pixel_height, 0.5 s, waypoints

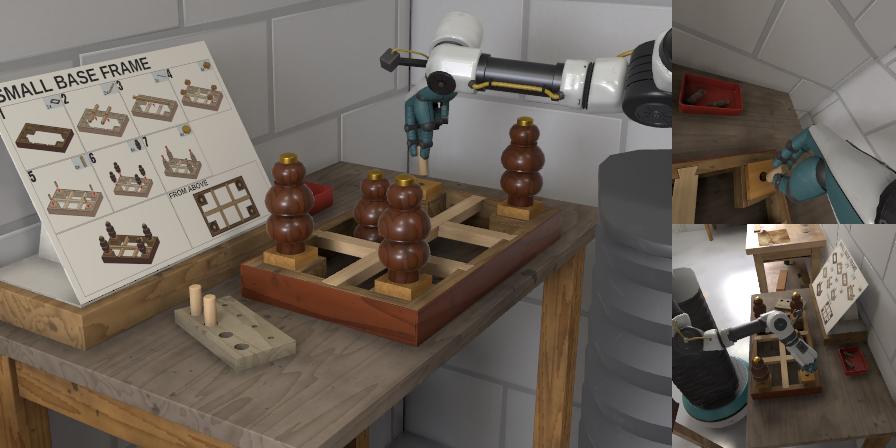R 139 439 1586, 1 100 0, -28 0 96, 6, tips 14 34 124, 24 53 126, 5 57 125, -10 43 56, -22 42 51. Base. Camera 566, 0 34 94, 100 1 0

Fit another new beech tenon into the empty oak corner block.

R416158111500500500494t500511497i498494498m500494497r500500500l501499500 B500500500
